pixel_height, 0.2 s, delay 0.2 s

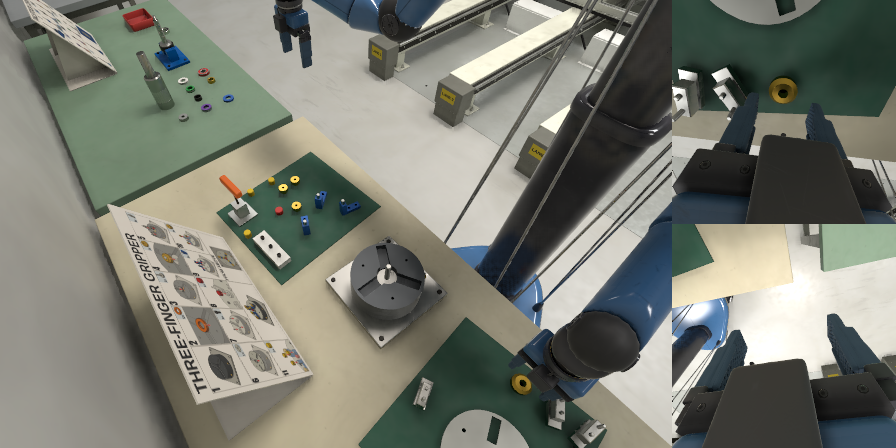R -136 536 968, 0 100 0, -58 0 81, 94. L 326 703 141, 1 100 1, -58 0 81, 56. Base. Camera 763, -4 82 57, 100 5 0

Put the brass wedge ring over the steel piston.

R296054227 L528378046499500500500 B500500500
